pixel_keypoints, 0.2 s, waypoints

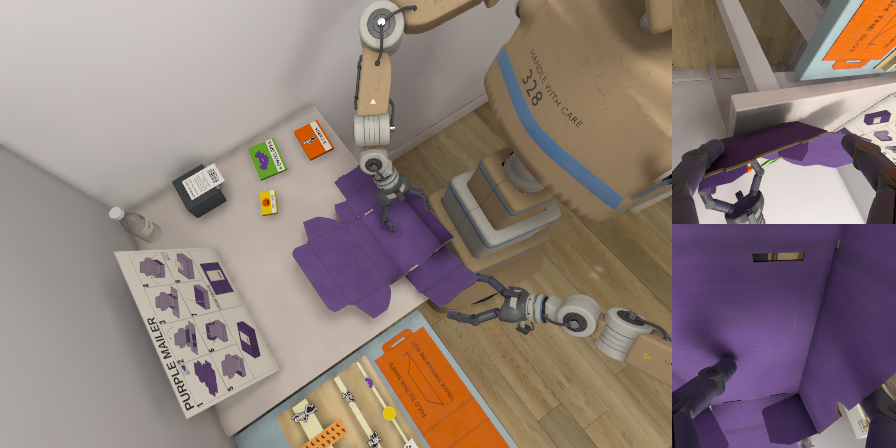R 200 -19 996, 48 59 65, 80 -60 -4, 86, tips 0 -52 146, 0 51 146. L 306 174 875, -72 -2 69, -55 63 -56, 108, tips 0 61 146, 0 -63 146. Base. Camera 971, -7 -33 -94

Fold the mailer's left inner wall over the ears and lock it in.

R555447508559502509585473506t500504501i500497500 L666628481603632504628576480t500500500i500504501 B500500500
